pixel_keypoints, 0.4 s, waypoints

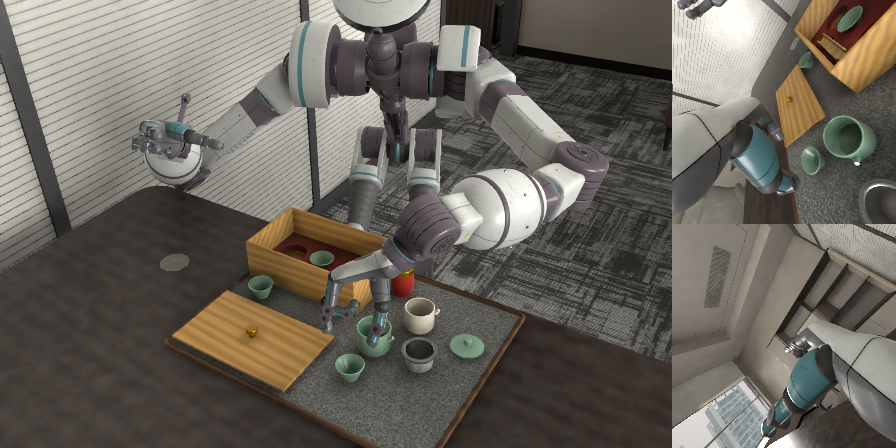R -294 -160 1363, 71 24 -66, -69 3 -73, 119, tips 21 -14 152, 30 130 154, 6 130 155. L 25 193 1266, -15 97 17, 92 20 -34, 44, tips 22 -13 153, 22 -102 155, 9 -54 92. Camera 1760, -4 -83 -55

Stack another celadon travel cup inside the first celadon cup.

R317363500379380500319374500 L524598521531698519496684520t500500500i500501500m500500500
